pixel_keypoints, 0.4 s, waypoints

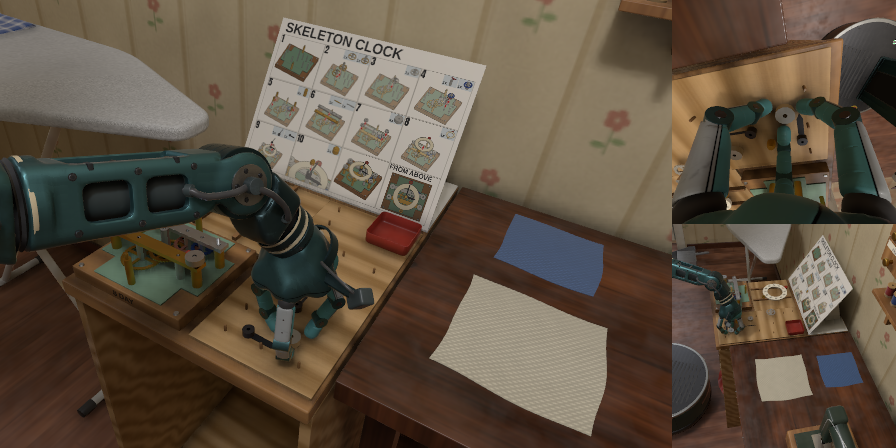R -55 136 628, -9 81 58, -93 14 -34, 34, tips 0 -25 153, 22 13 153, -22 13 153. Base. Camera 1263, 9 -81 -58

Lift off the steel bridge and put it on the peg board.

R444490480461600485420617480t500500500i500501500m500500500 B500500500
